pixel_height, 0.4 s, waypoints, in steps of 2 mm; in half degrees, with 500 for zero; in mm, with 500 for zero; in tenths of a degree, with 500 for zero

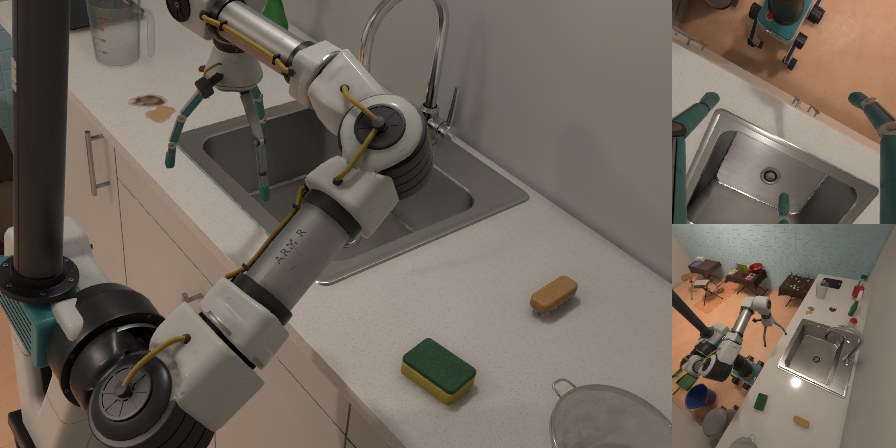R -104 755 1136, 0 100 0, -58 0 82, 175, tips 0 -96 200, 83 48 200, -83 48 200. Base. Camera 1852, 5 60 80, 100 -8 0

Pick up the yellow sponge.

R245171547500510500482t500513500i489494500m511494500 B500500500
